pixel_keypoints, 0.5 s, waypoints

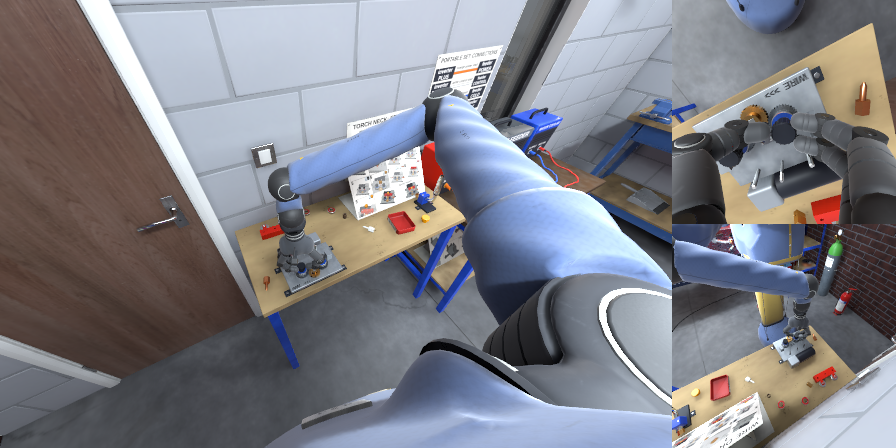R -126 157 877, 1 70 72, -100 -1 2, 25, tips 0 -28 158, 15 17 160, -15 23 161. Base. Camera 811, 0 -69 -72

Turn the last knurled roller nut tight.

R461531502t500501500i500502500m500501500 B500500500
